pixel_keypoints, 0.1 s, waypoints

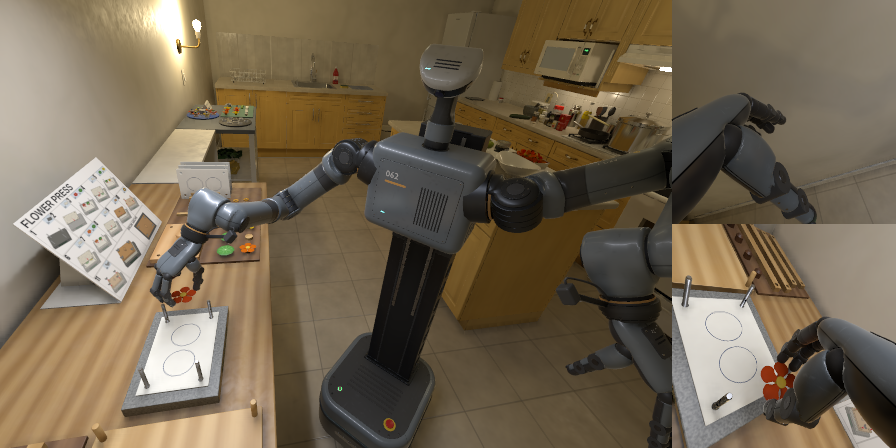R -370 165 761, -8 85 52, -65 35 -67, 48, tips 17 16 123, 27 80 125, 6 80 124, -13 41 60. L 409 262 458, -8 84 53, -42 -51 75, 96, tips 17 13 122, 29 -106 123, 6 -107 125, -18 -107 121. Camera 1548, 8 -85 -53

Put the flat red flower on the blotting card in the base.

R326596363350648372326669379t500505500i500498500m500498500r500499501 L828688500737715500823827499
